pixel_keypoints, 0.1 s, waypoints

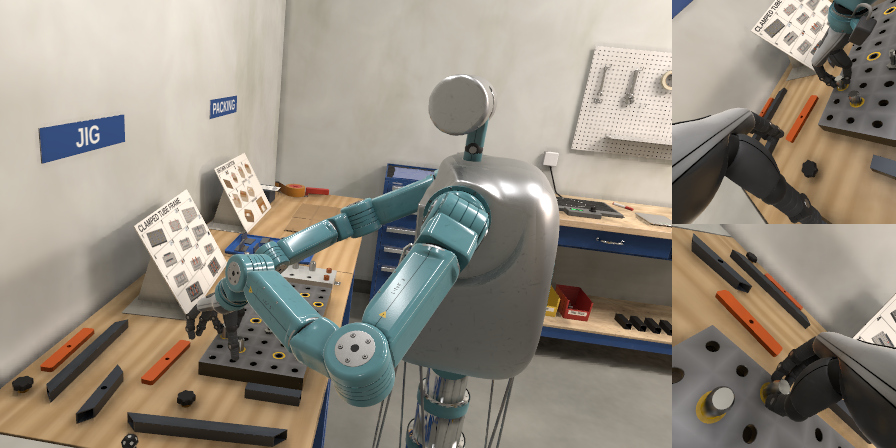R -279 265 1293, -9 95 29, -99 -12 9, 16, tips 15 30 124, 24 61 126, 6 61 125. L -246 241 1028, -10 95 30, 79 26 -55, 96, tips 15 12 123, 21 -106 124, 4 -106 125. Base. Camera 733, 10 -95 -30

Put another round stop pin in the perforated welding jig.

R392589500394655501387653500t502511497i499493498m500495498 L381595501398692501361659500 B500500500
